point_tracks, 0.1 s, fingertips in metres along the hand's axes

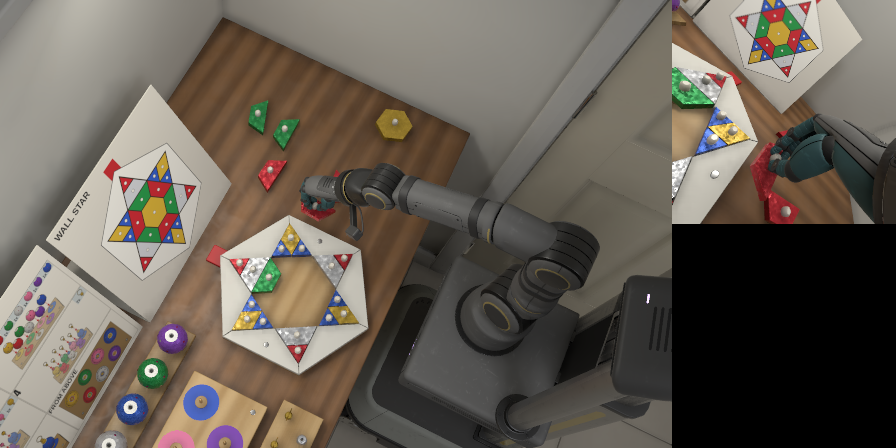R -39 -38 1494, -12 34 93, -88 -47 6, 4, tips 13 30 104, 21 46 106, 5 46 105. Base. Camera 1461, 11 -36 -93
0: (320.9, 178.2, 1.383)
1: (319.9, 206.0, 1.494)
2: (308.9, 200.2, 1.495)
3 thumb: (0.013, 0.030, 0.104)
4 index: (0.021, 0.046, 0.106)
5 middle: (0.005, 0.046, 0.105)
base: (0.000, 0.000, 0.000)

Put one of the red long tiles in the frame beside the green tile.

0: (309.0, 207.5, 1.364)
1: (307.9, 232.4, 1.476)
2: (297.5, 230.2, 1.475)
3 thumb: (0.014, 0.040, 0.101)
4 index: (0.018, 0.040, 0.103)
5 middle: (0.005, 0.040, 0.102)
